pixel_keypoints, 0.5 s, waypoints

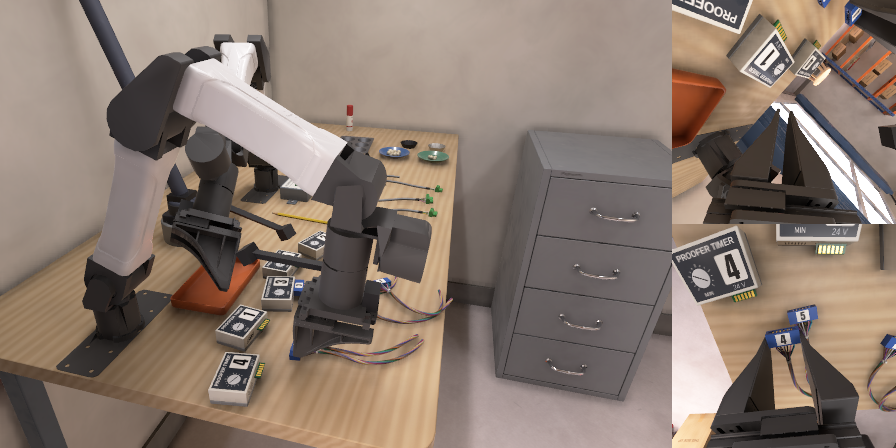R -48 162 634, -12 87 48, 16 -46 88, 34. L -168 89 694, -9 90 -44, 37 -38 -85, 11. Camera 478, 1 -89 -45

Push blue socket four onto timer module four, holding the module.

R448608468439733475446697464 L398535429385648422381654425
